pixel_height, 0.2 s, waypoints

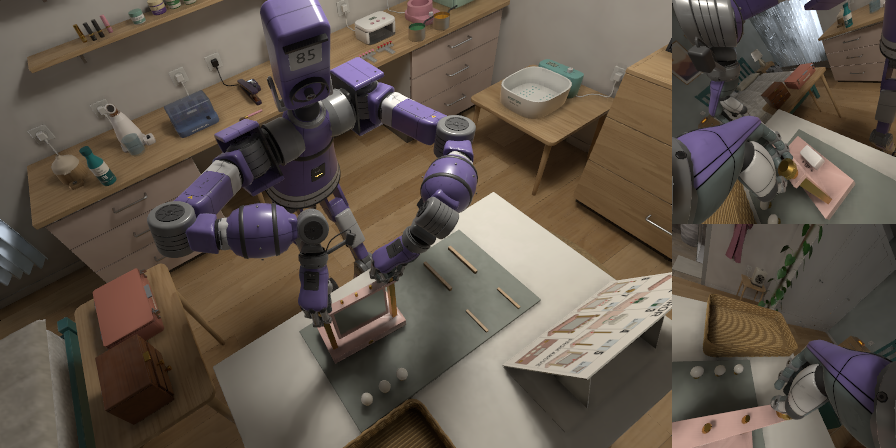R -152 839 447, 1 100 0, -17 0 -99, 10, tips 19 35 124, 24 60 126, 7 61 126, -10 40 66. L 7 843 541, 0 100 -1, 99 0 16, 12, tips 4 -36 121, 25 -65 125, 7 -62 125, -11 -43 55. Base. Camera 1087, -12 75 65, 99 15 0

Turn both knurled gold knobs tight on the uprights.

R324312247500500500508t489492501i500500500m500500500r500500500 L390274245501500500488t513475491i497519494m498516493r500500500 B500500500
